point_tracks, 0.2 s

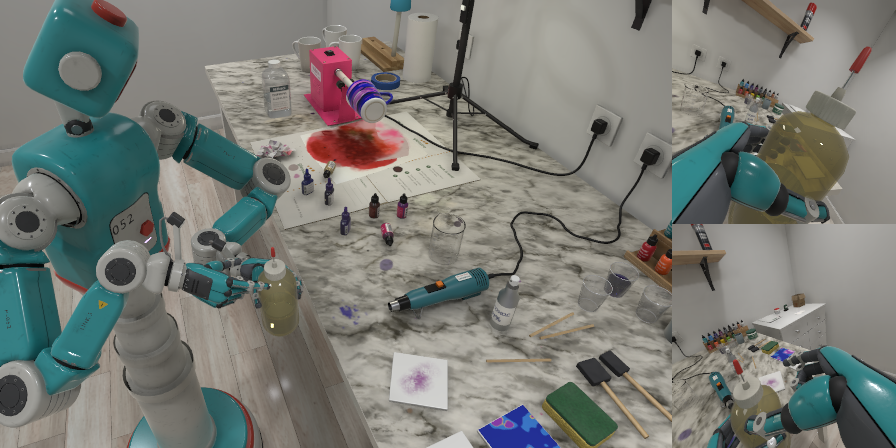R -123 71 677, 65 -8 76, 70 46 -55, 39, tips 10 -2 82, 10 65 83, 4 29 49, -7 27 43, -15 26 40. L -85 113 754, 43 68 -59, -90 31 -30, 54, tips 11 8 81, 14 -56 83, 2 -55 84, -8 -56 81, -18 -58 72. Camera 759, 0 -77 -64
0: (171.9, 288.1, 0.586)
1: (236.5, 262.5, 0.693)
2: (261.1, 283.9, 0.661)
3: (0.010, -0.002, 0.082)
4: (0.010, 0.065, 0.083)
5: (0.004, 0.029, 0.049)
6: (-0.007, 0.027, 0.043)
7: (-0.015, 0.026, 0.040)
10: (256.0, 240.7, 0.825)
11: (258.8, 302.6, 0.743)
12: (302.7, 286.0, 0.765)
13: (0.011, 0.008, 0.081)
14: (0.014, -0.056, 0.083)
15: (0.002, -0.055, 0.084)
16: (-0.008, -0.056, 0.081)
17: (-0.018, -0.058, 0.072)

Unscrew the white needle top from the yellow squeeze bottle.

0: (180.7, 280.2, 0.610)
1: (248.5, 260.4, 0.710)
2: (267.8, 281.4, 0.678)
3: (0.010, 0.002, 0.082)
4: (0.010, 0.060, 0.083)
7: (-0.014, 0.026, 0.040)
10: (256.6, 242.4, 0.827)
11: (264.0, 301.5, 0.745)
12: (298.9, 288.3, 0.763)
13: (0.008, -0.015, 0.083)
14: (0.014, -0.040, 0.082)
15: (0.003, -0.036, 0.079)
16: (-0.007, -0.049, 0.080)
17: (-0.018, -0.058, 0.073)
